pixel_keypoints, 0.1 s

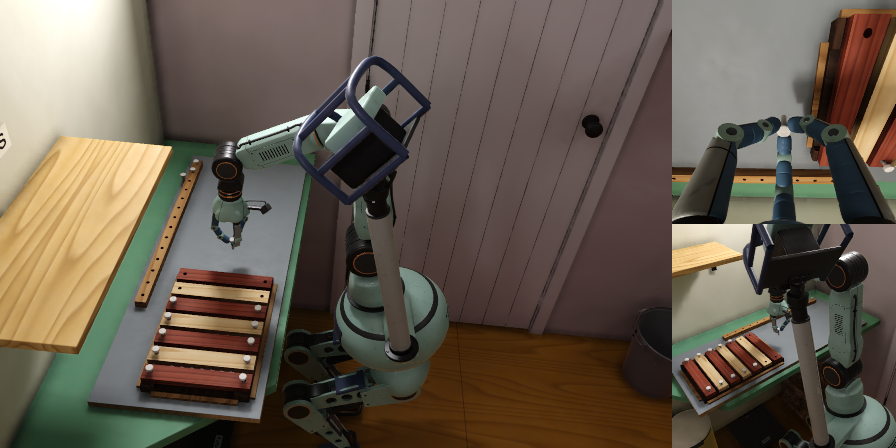R -273 39 1701, -7 75 66, -55 52 -65, 11, tips 0 -13 146, 11 7 146, -12 7 146. Base. Camera 1262, 6 -76 -65

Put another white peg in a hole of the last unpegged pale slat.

R403486478407535477402541481t500513493i483490489m517490490 B500500500
